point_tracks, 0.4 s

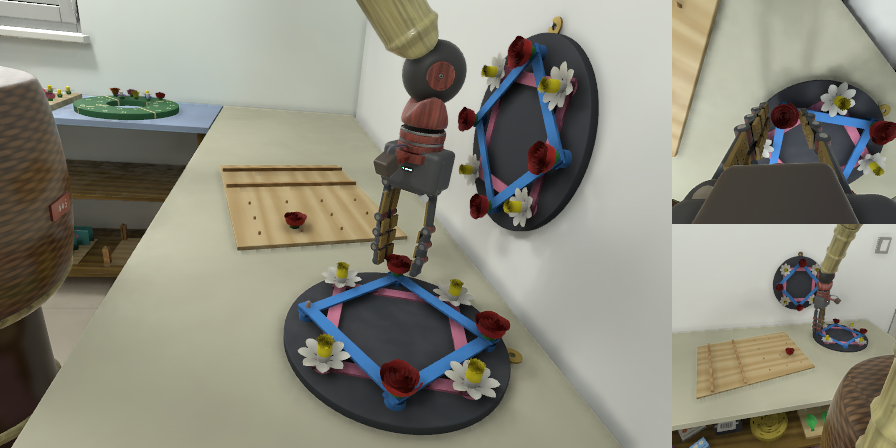R 102 51 663, -10 90 42, 77 34 -55, 48. Base. Camera 1161, 10 -90 -42
0: (412.1, 184.4, 0.613)
1: (381.4, 247.2, 0.682)
2: (417.8, 263.5, 0.645)
base: (0.000, 0.000, 0.000)

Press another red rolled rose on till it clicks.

0: (414.6, 172.3, 0.605)
1: (389.4, 239.7, 0.668)
2: (413.3, 250.1, 0.643)
